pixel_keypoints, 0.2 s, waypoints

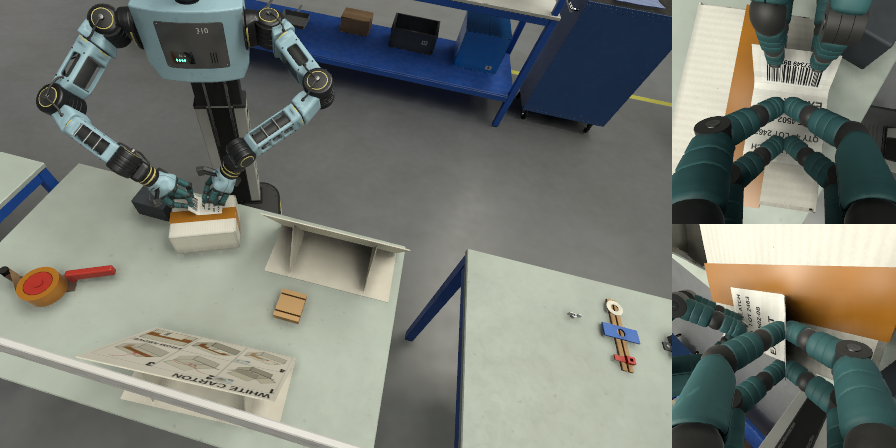R -477 -77 1114, 48 42 77, -86 40 32, 0, tips 18 -4 130, 19 6 130, -19 6 129, -19 -4 129. L -413 -79 1126, -60 59 54, -30 -79 53, 0, tips 19 7 130, 19 -7 130, -19 -6 131, -19 7 131. Base. Camera 1835, 8 -57 -81

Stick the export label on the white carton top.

R323434499356462502351465501t500522486i500465472m500470479r500530478 L390429506374461505375468505t500498499i500504499m500504499r500496499 B500500500
